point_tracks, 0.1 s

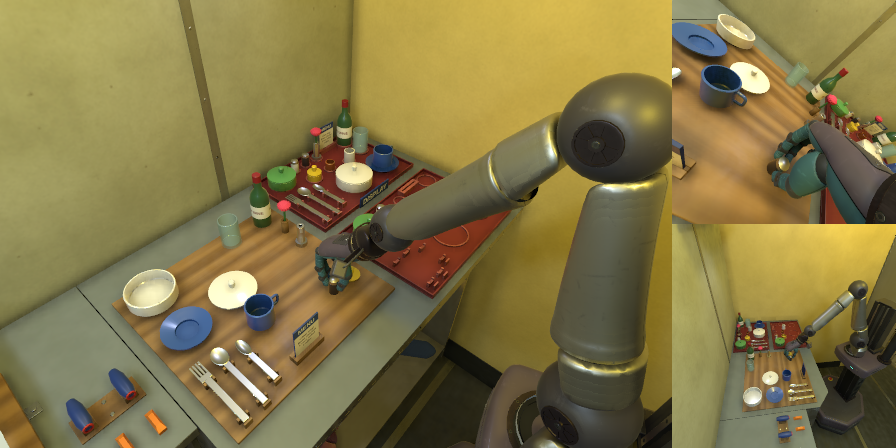R -4 117 871, -1 74 67, -75 -45 49, 15, tips 15 30 125, 24 60 126, 6 60 125, -10 40 64, -21 39 58. Base. Camera 707, 1 -74 -67
0: (333.3, 237.8, 0.791)
1: (339.3, 284.5, 0.862)
2: (326.6, 275.8, 0.879)
3: (0.015, 0.030, 0.125)
4: (0.024, 0.060, 0.126)
5: (0.006, 0.060, 0.125)
6: (-0.010, 0.040, 0.064)
7: (-0.021, 0.039, 0.058)
base: (0.000, 0.000, 0.000)

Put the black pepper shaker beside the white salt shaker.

0: (333.6, 233.4, 0.785)
1: (337.0, 279.0, 0.860)
2: (329.5, 273.9, 0.870)
3: (0.016, 0.042, 0.122)
4: (0.023, 0.053, 0.124)
5: (0.006, 0.056, 0.124)
6: (-0.010, 0.040, 0.061)
7: (-0.020, 0.040, 0.055)
